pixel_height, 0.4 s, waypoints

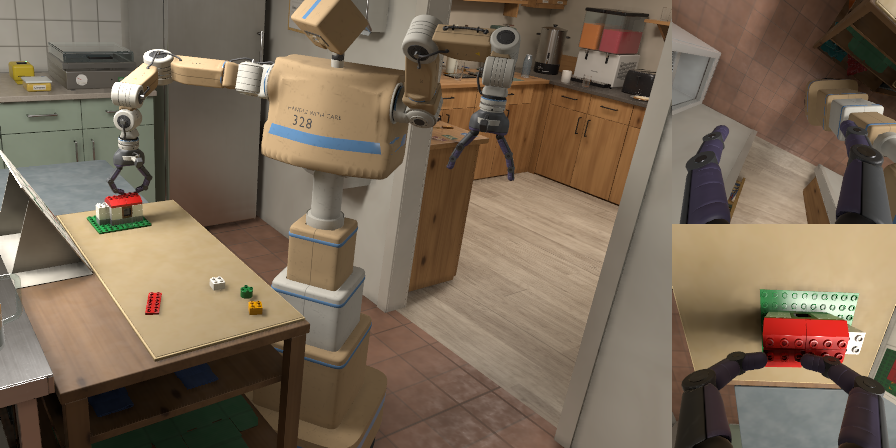R -574 733 1863, -1 100 0, -81 -1 -58, 34, tips 0 -26 130, 0 25 131. L 396 448 1496, 0 100 0, -93 0 36, 126, tips 0 75 146, 0 -74 147. Base. Camera 831, 3 38 92, 100 -9 0

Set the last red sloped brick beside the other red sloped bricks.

R129193096500500500502t500498500i500503500 L480168383
